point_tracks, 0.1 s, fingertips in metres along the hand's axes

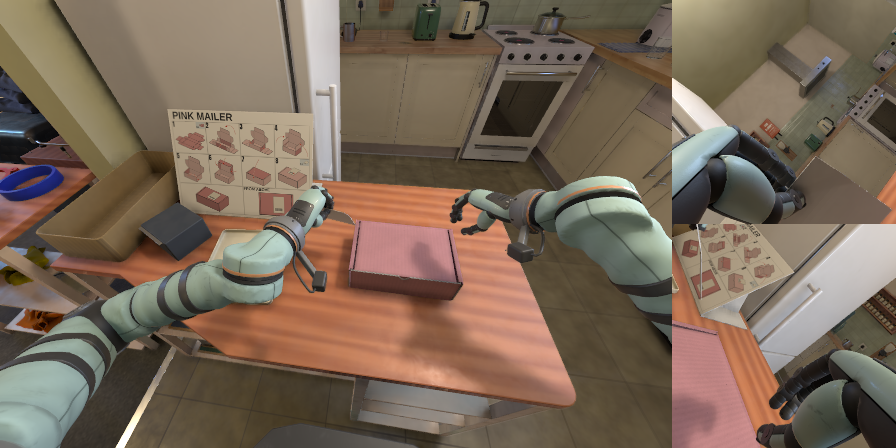R 246 0 494, -10 49 87, -41 -81 41, 15, tips 13 26 105, 17 54 105, 3 54 105. L -17 -30 485, 29 -1 96, -29 95 10, 0, tips 14 -34 103, 18 -43 105, 4 -43 105. Base. Head 9 38. Camera 1348, -2 -69 -73
0: (501.4, 185.0, 0.390)
1: (466.2, 230.5, 0.487)
2: (455.0, 215.8, 0.501)
3 thumb: (0.013, 0.026, 0.105)
4 index: (0.017, 0.054, 0.105)
5 middle: (0.003, 0.054, 0.105)
10: (299.8, 203.5, 0.370)
11: (324.5, 212.3, 0.486)
12: (327.5, 202.3, 0.484)
13 thumb: (0.014, -0.034, 0.103)
14 index: (0.018, -0.043, 0.105)
15 middle: (0.004, -0.043, 0.105)
base: (0.000, 0.000, 0.000)
head: (0.149, 0.663)

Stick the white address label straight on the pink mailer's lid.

0: (501.1, 179.6, 0.402)
1: (463.7, 223.3, 0.500)
2: (454.1, 213.2, 0.509)
3 thumb: (0.013, 0.031, 0.105)
4 index: (0.017, 0.049, 0.105)
5 middle: (0.003, 0.049, 0.105)
10: (335.1, 214.2, 0.374)
11: (350.3, 216.8, 0.491)
12: (353.0, 206.7, 0.488)
13 thumb: (0.015, -0.041, 0.101)
14 index: (0.017, -0.037, 0.103)
15 middle: (0.004, -0.040, 0.104)
